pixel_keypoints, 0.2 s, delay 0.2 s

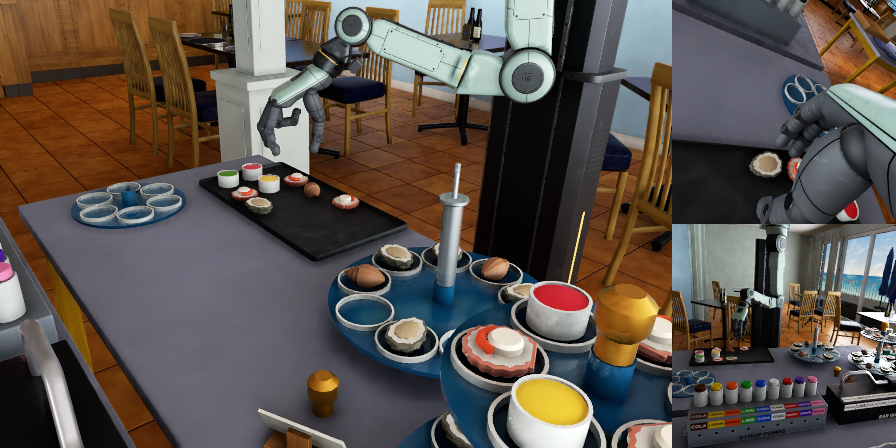R -86 -162 1181, -1 91 41, -99 5 -13, 59, tips 19 17 148, 31 95 150, 8 95 150, -13 48 79. Base. Camera 517, 1 -90 -43

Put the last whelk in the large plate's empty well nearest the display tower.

R470325577488402578452405571t500500500i500500500m500500500r500500500 B500500500
